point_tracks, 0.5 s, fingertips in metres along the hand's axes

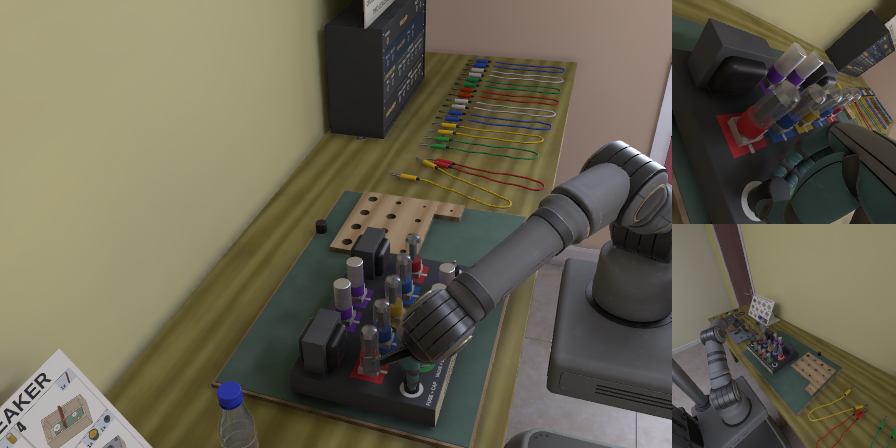R 105 211 931, 5 83 56, -7 -55 83, 19, tips 13 22 104, 17 54 105, 3 54 105. Base. Camera 781, -5 -83 -55
0: (409.8, 308.0, 0.864)
1: (411.3, 382.6, 0.915)
2: (406.8, 362.2, 0.947)
3 thumb: (0.013, 0.022, 0.104)
4 index: (0.017, 0.054, 0.105)
5 middle: (0.003, 0.054, 0.105)
base: (0.000, 0.000, 0.000)

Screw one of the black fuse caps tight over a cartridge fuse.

0: (409.7, 299.0, 0.854)
1: (420.5, 373.7, 0.906)
2: (397.4, 355.8, 0.936)
3 thumb: (0.013, 0.019, 0.104)
4 index: (0.017, 0.059, 0.105)
5 middle: (0.003, 0.058, 0.105)
